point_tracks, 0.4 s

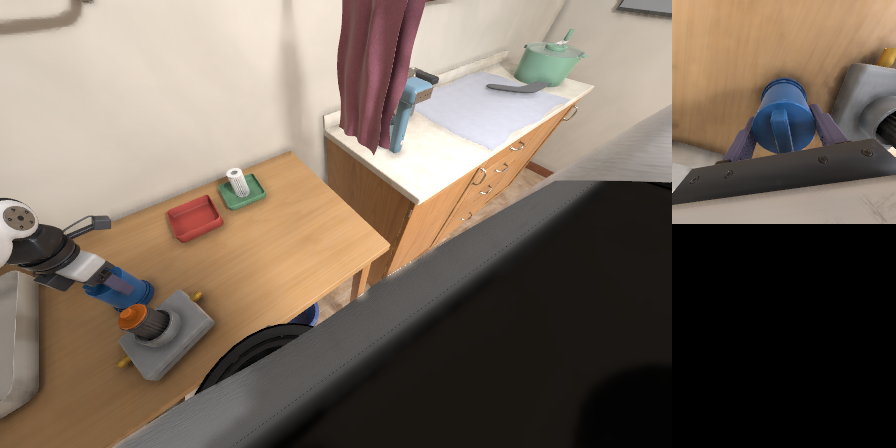R -504 137 504, 0 62 79, 97 19 -15, 69. Base. Camera 560, 0 -62 -79
0: (59.1, 257.3, 0.409)
1: (94.7, 279.4, 0.510)
2: (127.4, 288.6, 0.497)
base: (0.000, 0.000, 0.000)

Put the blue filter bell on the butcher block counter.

0: (59.5, 257.5, 0.410)
1: (91.7, 278.7, 0.513)
2: (131.1, 289.7, 0.496)
